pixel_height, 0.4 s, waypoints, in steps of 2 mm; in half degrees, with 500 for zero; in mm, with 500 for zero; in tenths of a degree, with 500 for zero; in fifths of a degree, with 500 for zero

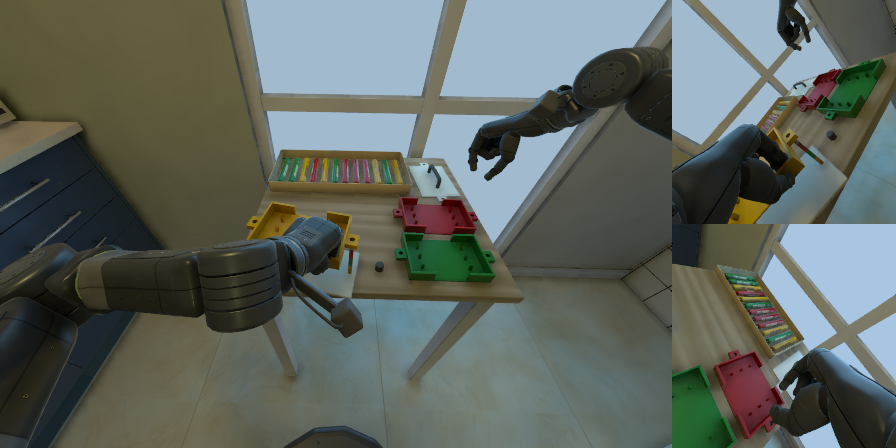R 320 277 454, 0 100 0, -44 0 90, 12, tips 15 28 124, 15 65 125, 6 44 74, -10 40 66, -22 40 60. L -14 352 263, 5 95 31, -46 30 -84, 0, tips 15 -39 124, 19 -55 126, 5 -52 125, -12 -49 122, -27 -51 109. Base. Head -3 35. Camera 1271, 1 70 71, 100 -1 0

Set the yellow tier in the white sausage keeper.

R481169497500500500501t500500500i500500500m500500500r500500499l500500500 L326273438500499499499t497472487i501521490m500507496r501505497l500499500 B500500500 E500499
